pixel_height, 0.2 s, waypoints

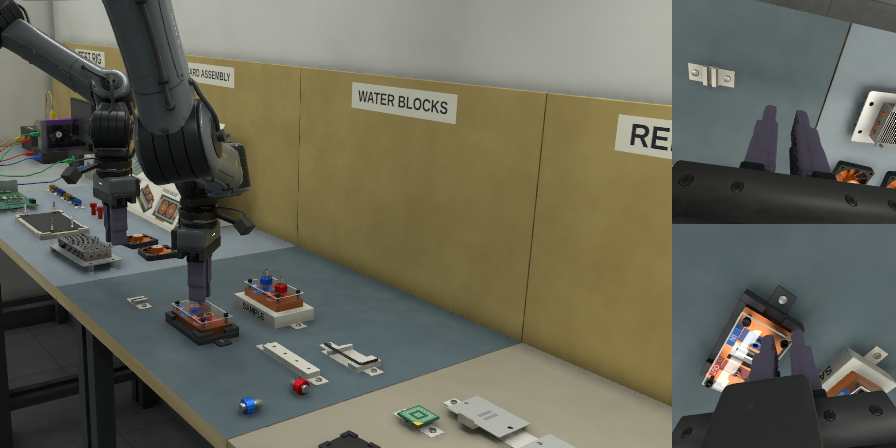R -224 456 1262, 0 100 0, 14 0 99, 17. L -411 402 1409, 1 100 -1, -61 1 79, 18. Base. Camera 505, 1 25 97, 100 -3 0

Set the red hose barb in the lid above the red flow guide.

R199292048500443501500 L116236103 B500500500
